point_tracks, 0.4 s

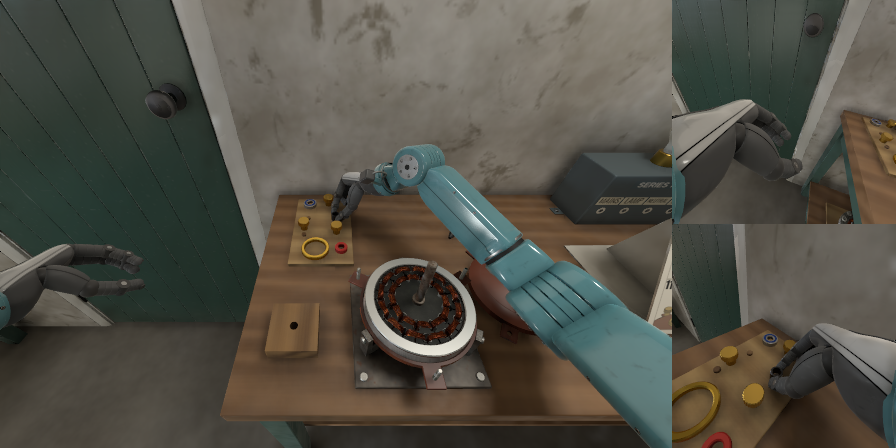R 3 -25 598, -47 75 46, -34 -64 69, 6, tips 15 31 125, 16 60 126, 6 44 70. L -318 77 401, 63 22 75, 57 52 -64, 34, tips 15 -22 124, 21 -71 125, 4 -71 125. Base. Head 0 43. Camera 414, 0 -73 -68
0: (363.2, 168.4, 0.542)
1: (338.3, 215.6, 0.589)
2: (334.4, 208.8, 0.607)
3: (0.015, 0.031, 0.125)
4: (0.016, 0.060, 0.126)
5: (0.006, 0.044, 0.070)
10: (10.7, 264.3, 0.312)
11: (132.5, 283.7, 0.384)
12: (130.2, 261.5, 0.418)
13: (0.015, -0.022, 0.124)
14: (0.021, -0.071, 0.125)
15: (0.004, -0.071, 0.125)
base: (0.000, 0.000, 0.000)
head: (-0.002, 0.750)

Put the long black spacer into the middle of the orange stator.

0: (364.5, 159.8, 0.526)
1: (338.4, 208.3, 0.575)
2: (335.3, 203.0, 0.589)
3: (0.015, 0.038, 0.124)
4: (0.017, 0.053, 0.124)
5: (0.006, 0.044, 0.067)
10: (10.6, 264.1, 0.312)
11: (132.4, 283.5, 0.384)
12: (130.1, 261.4, 0.418)
head: (-0.003, 0.748)
